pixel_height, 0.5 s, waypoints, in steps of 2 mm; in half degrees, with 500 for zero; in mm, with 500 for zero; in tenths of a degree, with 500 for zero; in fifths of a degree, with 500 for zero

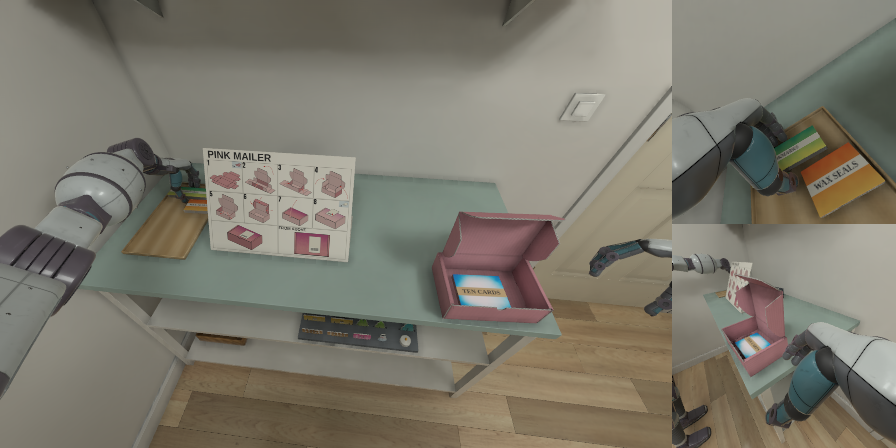R 645 557 328, -49 82 -31, -54 -1 84, 91, tips 21 2 154, 30 114 155, 5 114 155. L -532 659 786, 0 100 0, -11 0 -99, 61, tips 21 -18 153, 29 -99 154, 6 -100 154. Base. Head 6 47. Camera 1484, 0 73 69, 100 0 0

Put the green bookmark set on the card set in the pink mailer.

R623285464500500499499t500500500i500499500m500500500 L189192409500499500482t500490500i500510500m500510500 B500500500 E499499
